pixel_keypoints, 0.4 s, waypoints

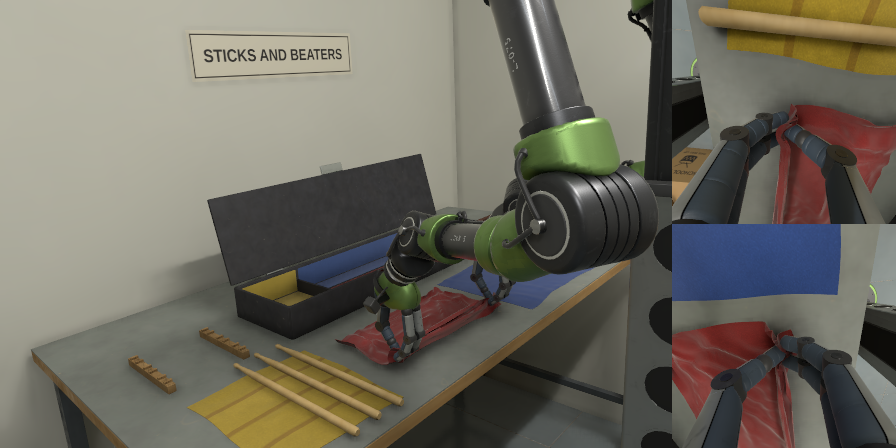R 345 160 1180, 8 97 23, 69 12 -72, 0, tips 0 -7 145, 12 5 146, -12 4 147. L 117 229 971, 8 97 24, -69 -12 72, 0, tips 0 7 146, 12 -3 147, -12 -4 147. Base. Camera 1295, -8 -97 -24

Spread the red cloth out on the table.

R663539489657616491668620487t500529482i500478488m500477487 L569607487567698487577703487t500471482i500525485m500523487 B500500500
